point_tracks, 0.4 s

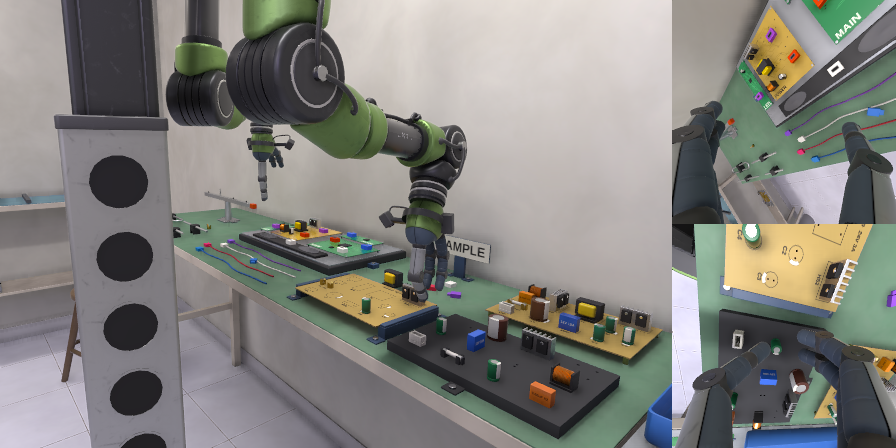R 158 107 756, 10 95 30, 52 -30 80, 30, tips 0 -24 145, 12 23 147, -12 23 147. L -186 -130 1262, 8 72 69, -15 69 -71, 126, tips 0 75 145, 12 -74 147, -12 -74 147. Base. Camera 342, 1 -98 -19
0: (424.4, 218.8, 0.720)
1: (421.7, 291.7, 0.736)
2: (432.1, 279.6, 0.776)
3: (0.000, -0.024, 0.145)
4: (0.012, 0.023, 0.147)
5: (-0.012, 0.023, 0.147)
10: (261.8, 142.1, 1.179)
11: (263.3, 194.2, 1.211)
12: (276.1, 162.4, 1.314)
13: (0.000, 0.075, 0.145)
14: (0.012, -0.074, 0.147)
15: (-0.012, -0.074, 0.147)
base: (0.000, 0.000, 0.000)

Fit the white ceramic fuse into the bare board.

0: (446.0, 238.3, 0.643)
1: (444.0, 322.1, 0.645)
2: (443.8, 308.6, 0.692)
4: (0.012, 0.022, 0.147)
5: (-0.012, 0.022, 0.146)
10: (261.8, 142.1, 1.180)
11: (263.3, 194.1, 1.211)
12: (276.1, 162.4, 1.314)
